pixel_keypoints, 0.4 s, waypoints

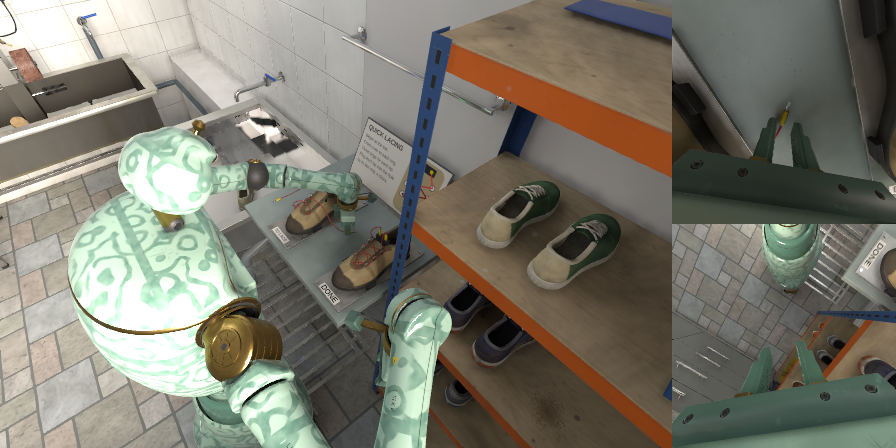R 88 274 674, -15 65 75, 14 -74 66, 34. L 41 17 1270, 2 67 74, 1 74 -67, 21. Base. Camera 974, -2 -67 -74

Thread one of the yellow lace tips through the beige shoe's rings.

R563676500544735500546693500 L510473508509515508510502508 B500501500
